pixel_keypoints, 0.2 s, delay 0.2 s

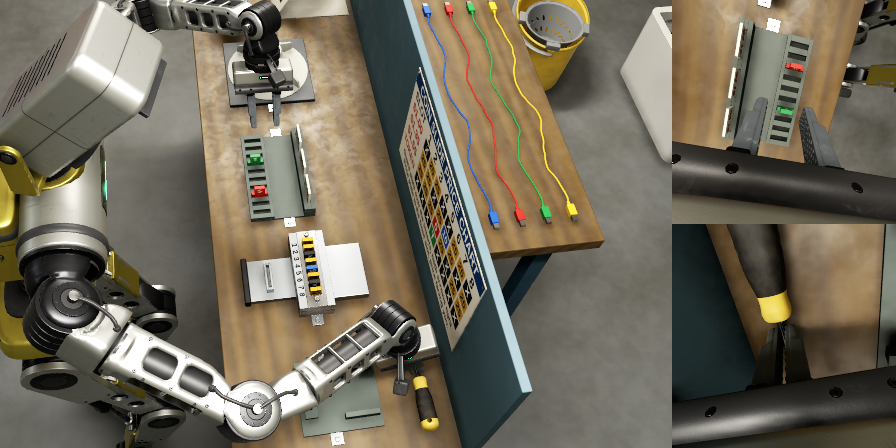R 151 271 1414, 27 50 82, -95 28 14, 5. L -142 -208 1491, -2 78 63, -98 10 -15, 34. Base. Camera 2166, 8 -53 -85

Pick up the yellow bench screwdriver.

R561665481578699483569704482 L426262500 B500500500
